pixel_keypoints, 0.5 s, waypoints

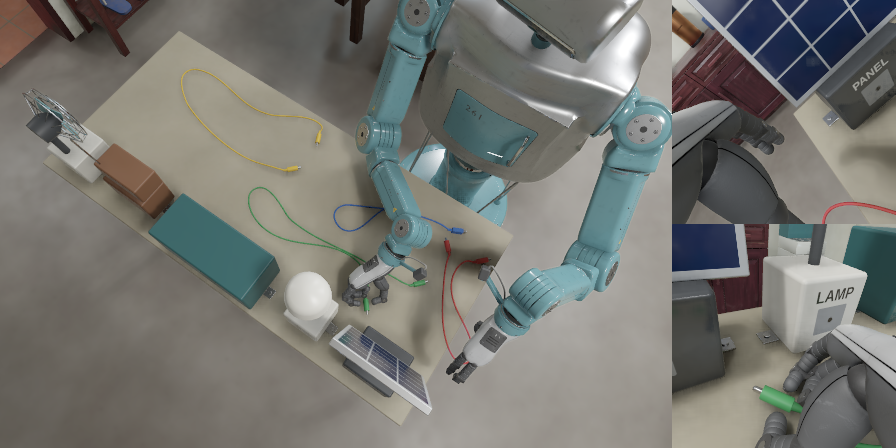R 72 194 1083, 5 82 57, -99 9 -5, 13, tips 17 27 106, 18 67 108, 6 44 74. L 272 259 942, -1 34 94, 57 -77 29, 96, tips 15 12 123, 21 -106 124, 4 -106 125. Base. Camera 1841, 1 -34 -94

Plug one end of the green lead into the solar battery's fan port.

R528562500538618501521620500t500499500i500500500m500500500 L647676500 B500500500
